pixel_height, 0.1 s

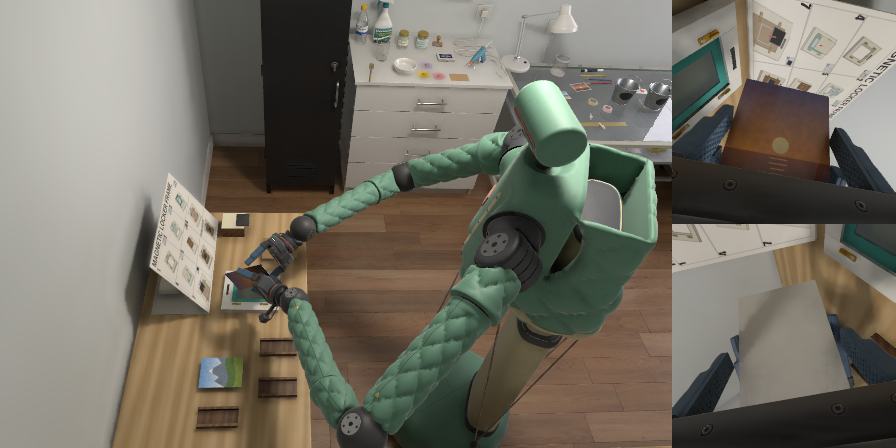R -155 1435 1074, -67 33 -66, 42 91 2, 110. L -183 1450 1050, -75 33 58, -42 -91 -2, 99. Camera 1609, 5 74 67, 100 -7 0

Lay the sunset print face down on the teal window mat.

R256272173500500500485 L247280159500500500495
